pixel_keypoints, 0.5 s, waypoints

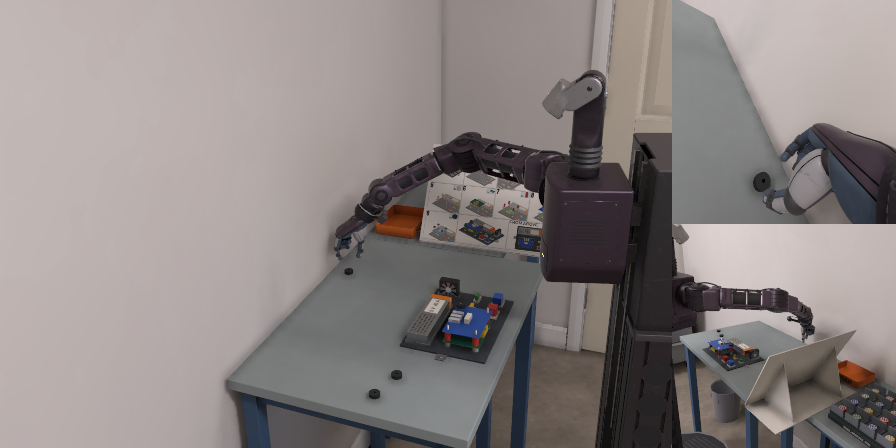R 37 88 2076, 6 91 40, -99 9 -7, 25, tips 13 14 104, 13 65 105, 5 37 62, -9 34 56, -18 33 50. Base. Camera 992, -5 -91 -41

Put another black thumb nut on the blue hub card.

R510491502518548502505549502t500500500i500500500m500500500r500500499l500500500 B500500500
